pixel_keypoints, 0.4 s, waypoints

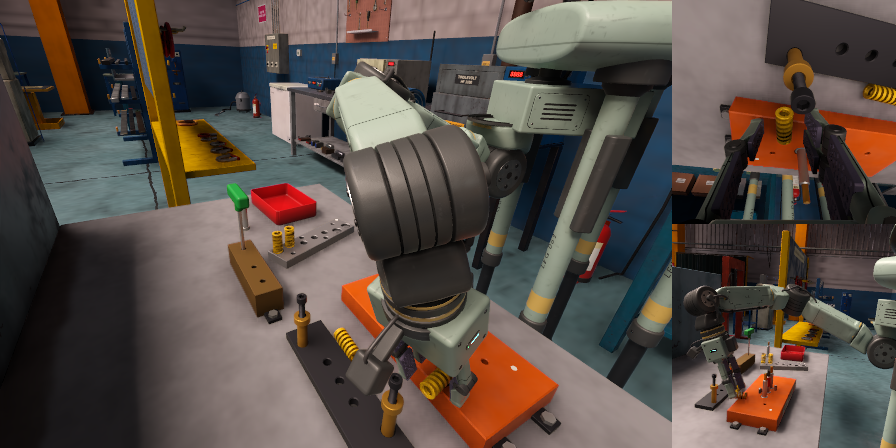R 107 161 354, 25 73 64, -65 -36 67, 44. Base. Camera 364, 3 -89 -45

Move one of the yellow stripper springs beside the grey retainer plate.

R586645520615756532578710502 B500500500
